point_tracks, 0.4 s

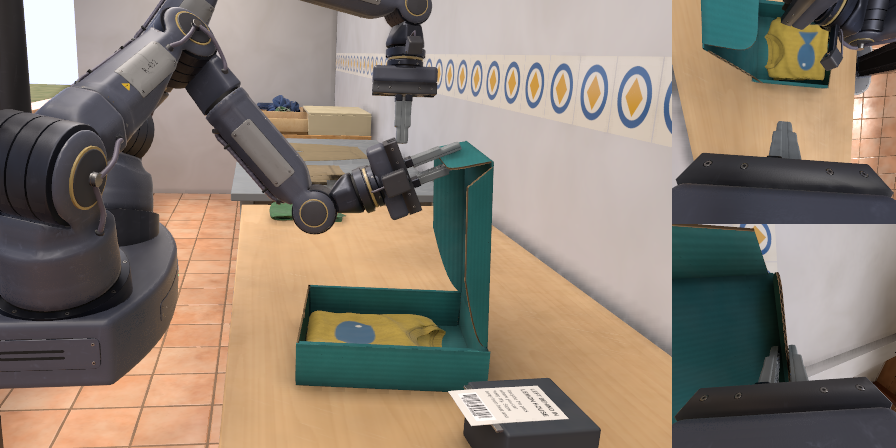R 176 -101 980, 93 -35 -12, -37 -90 -23, 13. L 117 -154 1171, -4 100 7, -100 -4 2, 0. Base. Camera 458, 3 -97 -25
0: (378.1, 183.6, 0.994)
1: (457.4, 164.7, 0.984)
2: (450.2, 144.4, 0.976)
10: (403.9, 67.2, 1.162)
11: (395.2, 135.6, 1.171)
12: (406.5, 136.0, 1.171)
base: (0.000, 0.000, 0.000)

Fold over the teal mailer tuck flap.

0: (390.7, 208.6, 1.003)
1: (462.4, 170.3, 0.986)
2: (450.1, 153.1, 0.980)
10: (404.2, 67.3, 1.162)
11: (395.5, 135.8, 1.171)
12: (406.8, 136.2, 1.171)
